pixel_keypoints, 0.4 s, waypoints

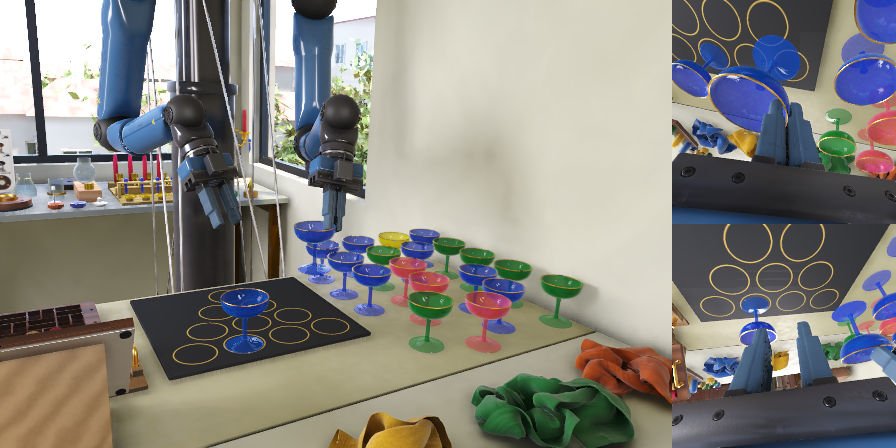R -204 -10 985, 39 91 -16, 72 -19 67, 28. L -7 2 994, -7 98 -20, 91 14 38, 6. Base. Camera 1070, 4 -97 -24

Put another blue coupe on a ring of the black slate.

R370395549381479551401474553 L460446454451543452440539460 B500500500
